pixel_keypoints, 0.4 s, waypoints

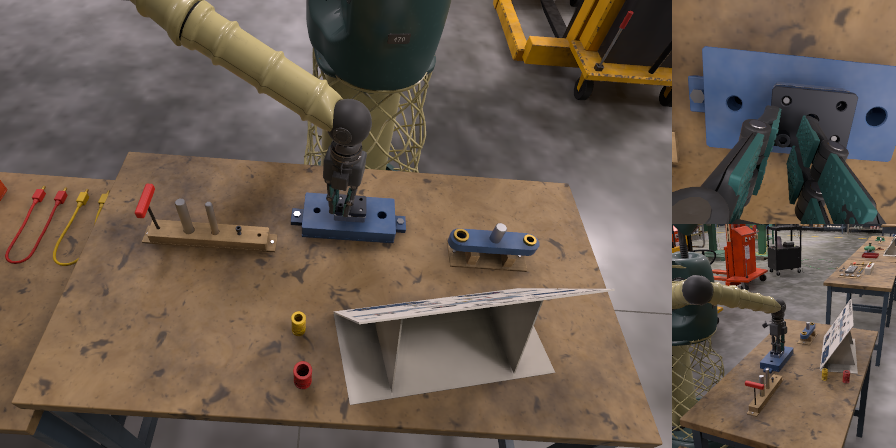R 12 -49 1041, -5 61 79, 97 22 -11, 19. Camera 1744, 6 -61 -79

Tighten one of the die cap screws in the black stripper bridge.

R508410501497472492511461510
